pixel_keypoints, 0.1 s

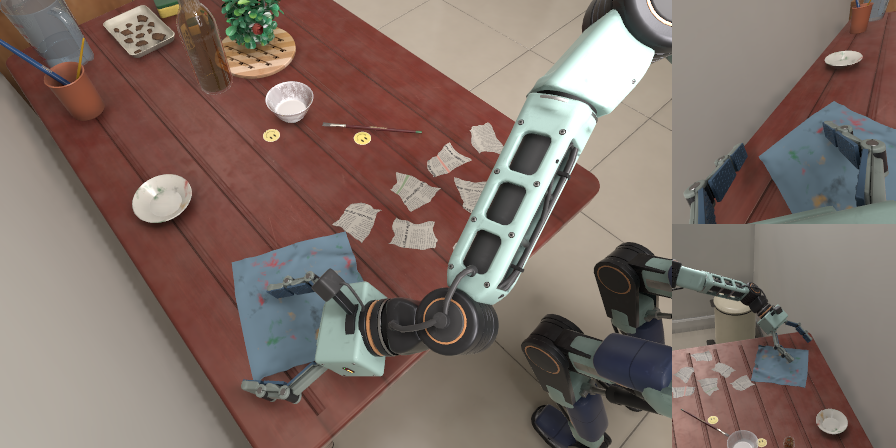R -99 156 606, -80 20 57, 16 -84 52, 123. Camera 636, -4 -52 -85

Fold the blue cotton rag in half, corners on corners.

R515607469434713462451554473
